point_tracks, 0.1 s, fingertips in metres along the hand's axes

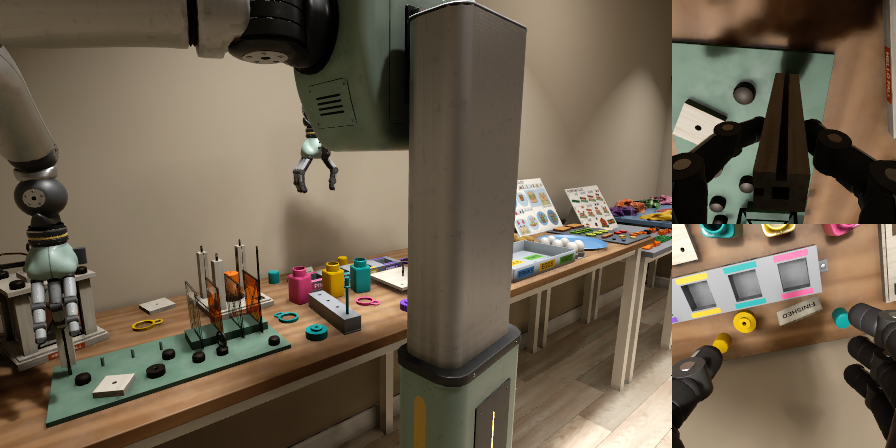R -59 -118 1177, 2 98 18, -90 10 -42, 84, tips 0 -51 145, 23 49 147, 0 51 147, -23 49 147. L -524 180 720, 2 98 18, -55 -14 83, 17, tips 0 18 144, 23 -95 136, 0 -16 145, -23 -95 135. Base. Camera 426, -2 -98 -18
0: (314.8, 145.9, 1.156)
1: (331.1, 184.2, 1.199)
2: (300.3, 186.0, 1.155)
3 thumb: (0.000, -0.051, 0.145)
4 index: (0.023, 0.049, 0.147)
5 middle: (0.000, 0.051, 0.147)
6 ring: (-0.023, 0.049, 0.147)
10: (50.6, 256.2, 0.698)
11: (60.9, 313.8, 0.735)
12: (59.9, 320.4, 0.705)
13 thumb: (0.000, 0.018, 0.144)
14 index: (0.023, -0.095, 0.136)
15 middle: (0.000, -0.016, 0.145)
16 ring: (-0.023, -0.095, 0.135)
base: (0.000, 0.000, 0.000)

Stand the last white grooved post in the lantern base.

0: (314.9, 145.9, 1.156)
1: (331.2, 184.2, 1.199)
2: (300.4, 186.0, 1.155)
3 thumb: (0.000, -0.052, 0.145)
10: (49.6, 229.2, 0.692)
11: (60.0, 289.6, 0.723)
12: (59.1, 293.0, 0.705)
13 thumb: (0.000, -0.010, 0.128)
14 index: (0.023, -0.089, 0.140)
15 middle: (0.000, 0.027, 0.118)
16 ring: (-0.023, -0.088, 0.140)
